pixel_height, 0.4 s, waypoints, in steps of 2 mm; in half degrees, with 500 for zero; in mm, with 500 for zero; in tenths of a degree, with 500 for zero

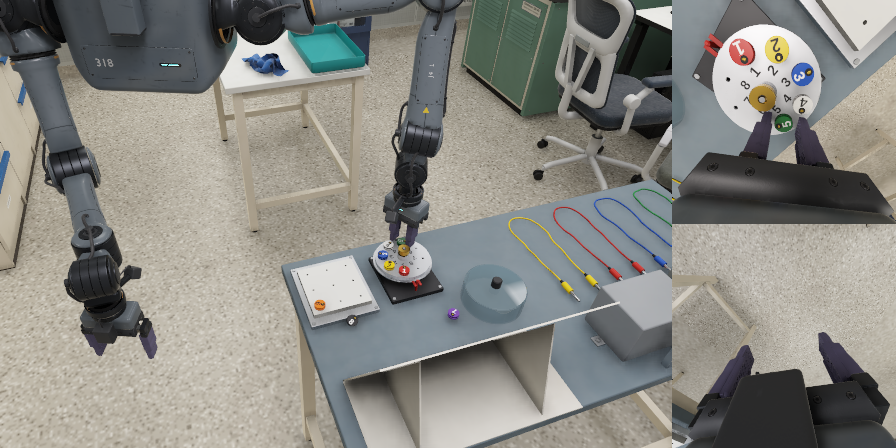R -411 860 597, 0 100 0, -100 0 6, 94. L 171 835 900, 1 100 0, -76 0 64, 34. Base. Camera 1717, 1 66 75, 100 -1 0

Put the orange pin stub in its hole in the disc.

R125347428 L391230467500478500500 B499500500
